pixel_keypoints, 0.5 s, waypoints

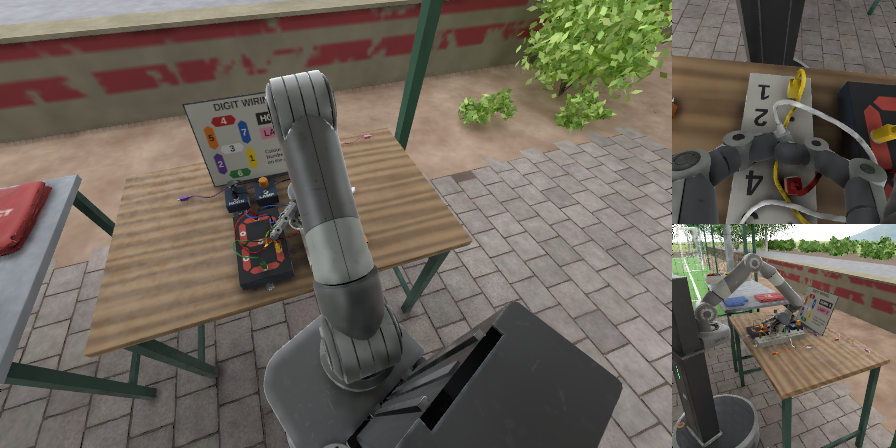R -72 22 849, 18 97 15, -95 21 -23, 0, tips 0 -17 160, 30 127 155, 0 2 151, -30 126 155. Base. Head -40 53. Camera 1559, 0 -60 -80

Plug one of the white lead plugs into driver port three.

R467451490477506490471508490t500516488i500499500m500485491 B500500500
